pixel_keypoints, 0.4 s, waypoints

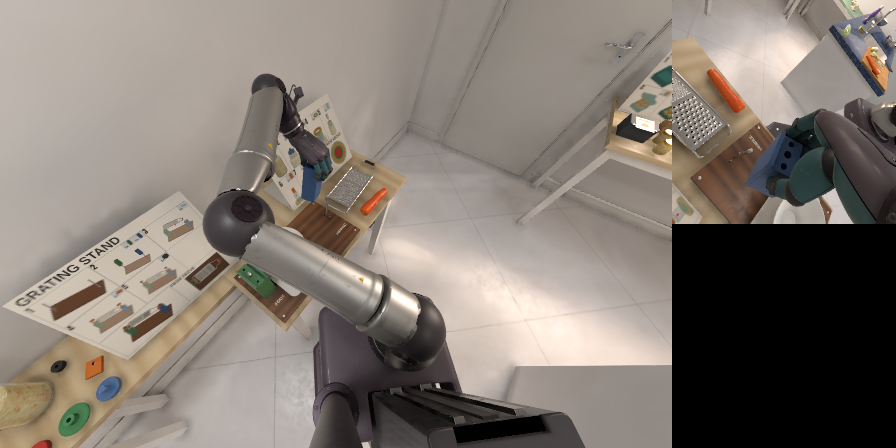R -66 -167 696, -11 51 85, 94 34 -8, 40, tips 15 20 124, 21 75 125, 4 75 126, -12 75 121, -28 71 109. Base. Camera 778, 0 -53 -84

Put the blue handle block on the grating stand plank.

R481375489482413508494422495t501528492i500484496m500490497r500496500l500500500
